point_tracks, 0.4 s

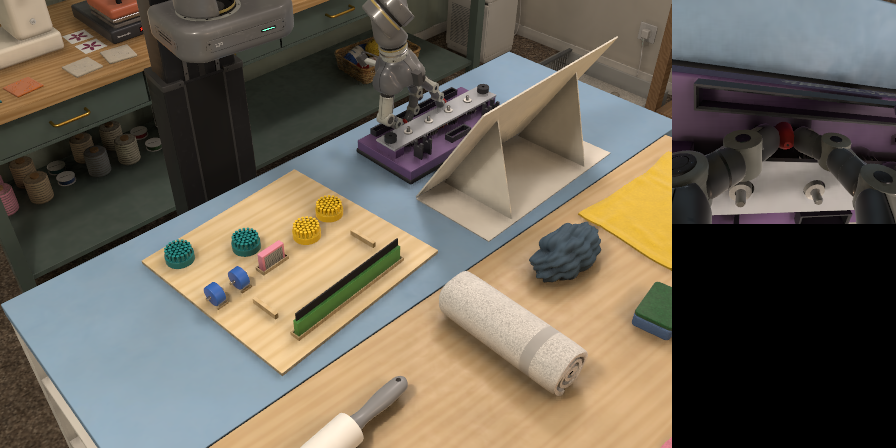R 151 -234 1668, 17 67 72, 66 -62 43, 9, tips 0 -15 173, 30 95 176, 0 16 177, -30 97 175. Base. Camera 1808, -4 -77 -64
0: (396.2, 75.5, 1.582)
1: (398.4, 122.7, 1.662)
2: (406.2, 115.5, 1.674)
3: (0.000, -0.015, 0.173)
4: (0.030, 0.095, 0.176)
5: (0.000, 0.016, 0.177)
6: (-0.030, 0.097, 0.175)
base: (0.000, 0.000, 0.000)

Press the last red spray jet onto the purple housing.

0: (397.1, 72.9, 1.578)
1: (399.9, 119.1, 1.660)
2: (405.4, 114.1, 1.669)
3: (0.000, 0.007, 0.163)
4: (0.030, 0.094, 0.177)
5: (0.000, -0.022, 0.157)
6: (-0.030, 0.095, 0.177)
